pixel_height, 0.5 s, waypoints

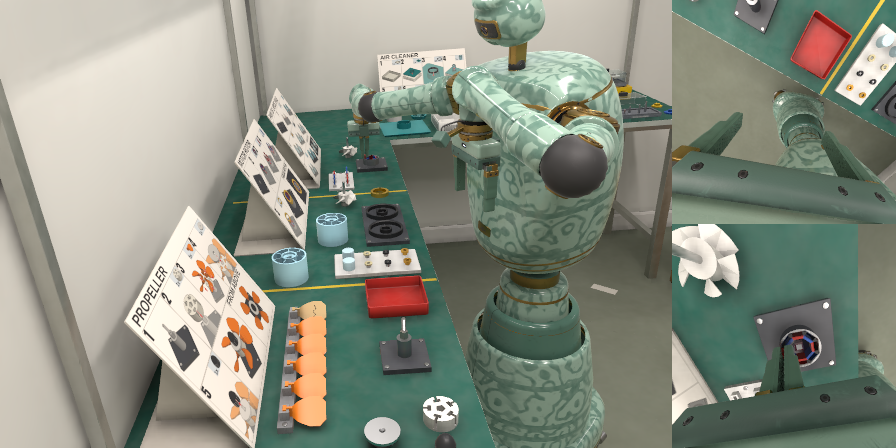R 58 664 2022, 0 100 0, 100 0 1, 4. L 245 455 1078, 0 100 0, -27 0 96, 110. Base. Camera 716, -3 42 91, 100 7 0

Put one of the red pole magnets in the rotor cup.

R364153051500500500514 L473194260 B500500500
